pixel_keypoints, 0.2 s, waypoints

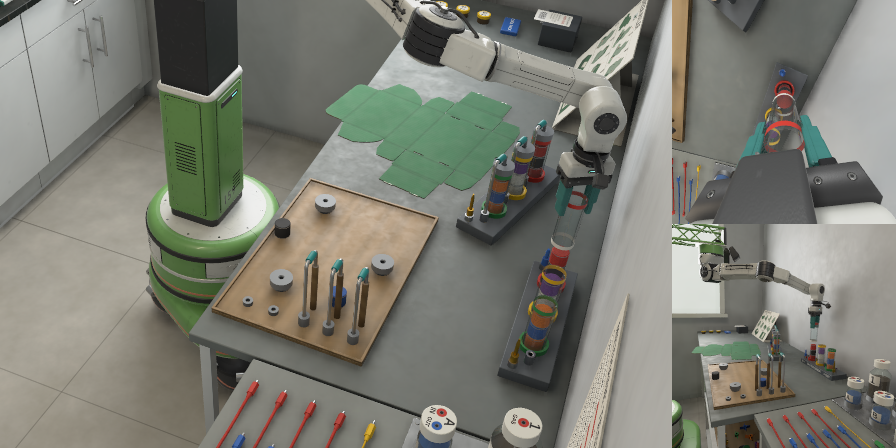R 480 -35 1724, -6 76 65, 98 -7 18, 46. Base. Camera 2121, 6 -76 -65

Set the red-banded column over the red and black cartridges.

R750406502721478502749475502 B500500500
